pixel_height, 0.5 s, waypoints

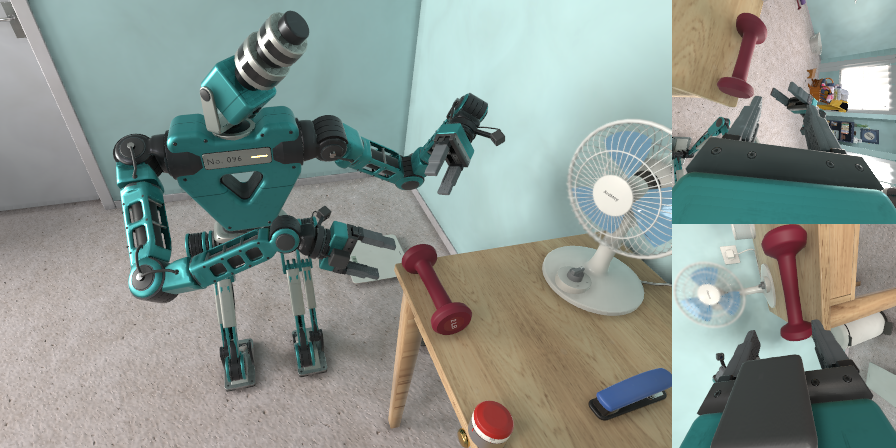R 92 616 628, 94 35 2, -35 93 -8, 75. L 224 511 766, -45 43 -78, -54 -83 -15, 60. Camera 724, 0 64 77, 100 0 0

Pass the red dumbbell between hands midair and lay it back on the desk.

R376255115500500500504 L438179213
